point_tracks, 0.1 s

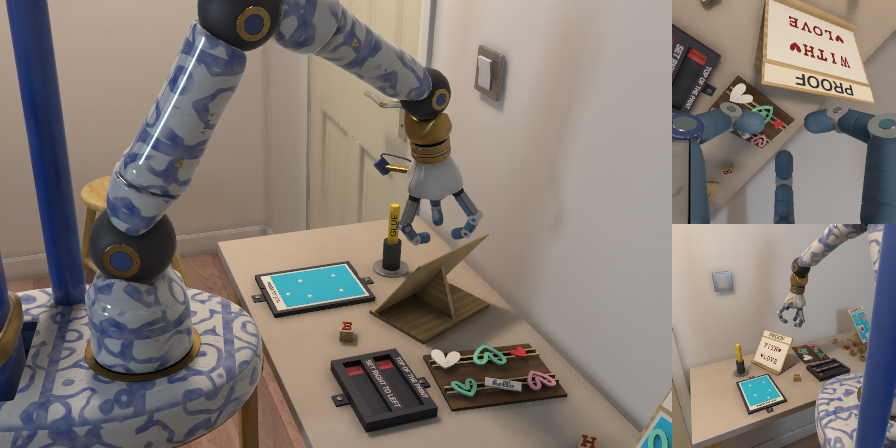R 169 17 1253, 16 82 55, 86 -39 33, 41, tips 0 -28 132, 25 14 133, -25 14 133. Camera 770, 3 -90 -44
0: (432.2, 169.9, 1.187)
1: (423.7, 240.7, 1.243)
2: (454.3, 225.8, 1.263)
3: (0.000, -0.028, 0.132)
4: (0.025, 0.014, 0.133)
5: (-0.025, 0.014, 0.133)

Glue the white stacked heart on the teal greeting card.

0: (447.5, 193.2, 1.166)
1: (430.1, 265.6, 1.215)
2: (462.8, 254.9, 1.236)
5: (-0.025, 0.015, 0.133)
